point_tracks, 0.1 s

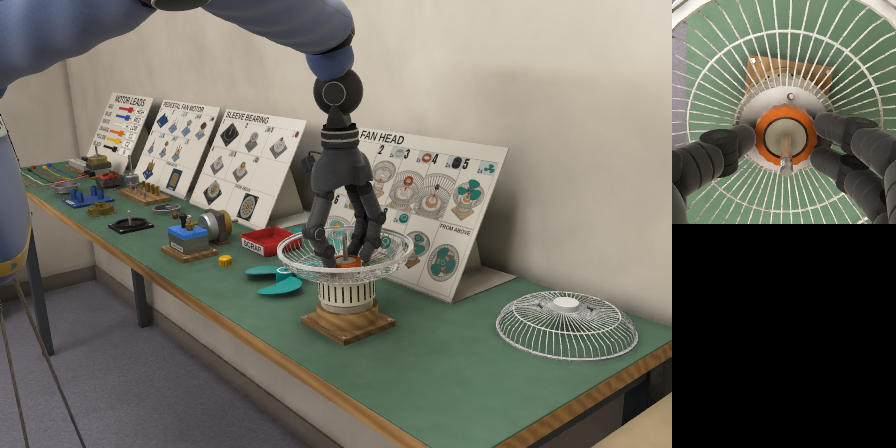R 14 47 1111, 4 96 28, 74 -22 64, 45, tips 0 -34 176, 15 33 178, -15 33 178. Base. Camera 490, -4 -96 -28
0: (340.8, 180.8, 1.077)
1: (329.0, 256.5, 1.090)
2: (357.5, 246.8, 1.132)
3: (0.000, -0.034, 0.176)
4: (0.015, 0.033, 0.178)
5: (-0.015, 0.033, 0.178)
base: (0.000, 0.000, 0.000)

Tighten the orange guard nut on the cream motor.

0: (340.5, 181.7, 1.078)
1: (329.2, 254.6, 1.104)
2: (357.0, 250.2, 1.120)
3: (0.000, -0.031, 0.176)
4: (0.015, 0.031, 0.178)
5: (-0.015, 0.029, 0.177)
